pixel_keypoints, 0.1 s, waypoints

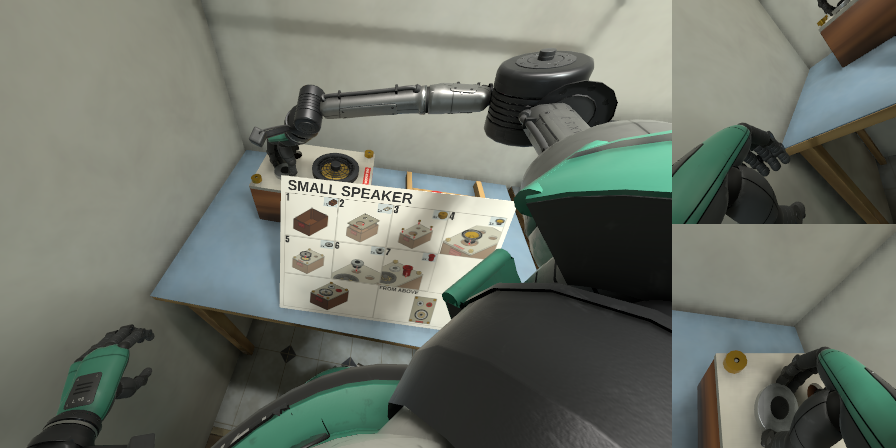R -132 -142 645, -4 62 79, -64 -62 46, 49, tips 15 13 125, 24 77 125, 5 77 125, -10 43 56, -22 42 50. L -358 246 469, -13 25 96, 18 96 -22, 46, tips 15 -17 124, 21 -77 125, 4 -77 125, -13 -77 121, -27 -79 109. Base. Head -35 48. Camera 571, 3 -62 -78

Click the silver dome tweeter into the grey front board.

R441358510455428513443412504t501532492i498483497m500484496r500499500l501498501 L259726500310724499309665501t500500500i500499501m501500500r500500500l500500500 B500499500 E503500
